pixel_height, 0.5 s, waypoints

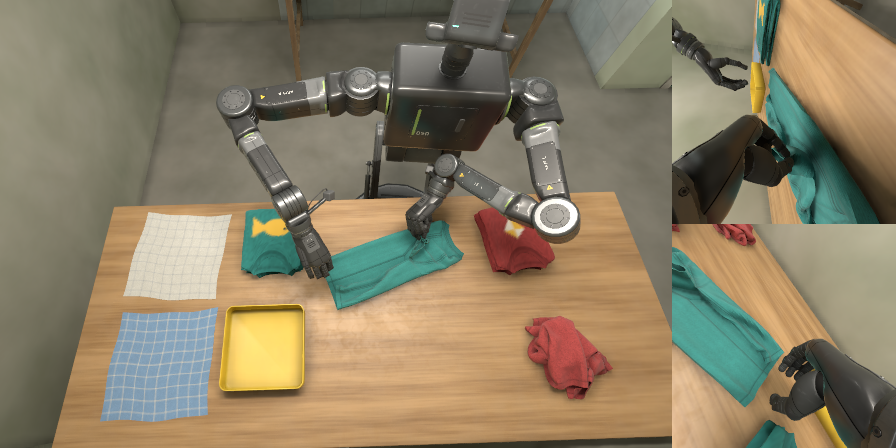R -52 971 336, 0 100 0, 52 0 -85, 35, tips 15 22 124, 21 72 125, 4 72 125, -12 72 122, -28 75 109. L 253 1020 432, 20 74 -64, 96 0 29, 0, tips 16 -40 123, 16 -55 124, 7 -45 63, -10 -43 56, -22 -42 51. Base. Camera 1074, -1 91 42, 100 1 0

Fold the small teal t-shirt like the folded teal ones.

R319260103500500500501t500500500i500500500m500500500r500500500l500501500 L418235034496500500500t500494498i500506498m500501501r500500500l501501500
